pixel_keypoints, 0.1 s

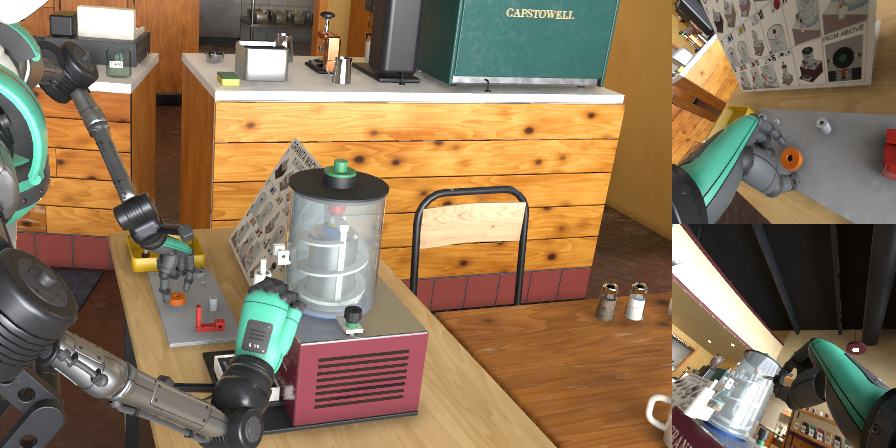R -81 103 1163, 25 -19 95, 12 -97 -23, 2, tips 15 36 124, 16 60 125, 7 45 62, -10 43 56, -22 42 51. L -322 134 1695, -6 94 33, -45 28 -85, 31, tips 15 -15 124, 15 -78 126, 7 -44 74, -10 -40 66, -22 -39 59. Base. Camera 790, 8 -93 -36

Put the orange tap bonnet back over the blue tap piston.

R412648500441618499442600500t501512496i502487496m500500500r500500500l500500500 L341521502335609504348598501t500500500m500500500r500500500l500500500
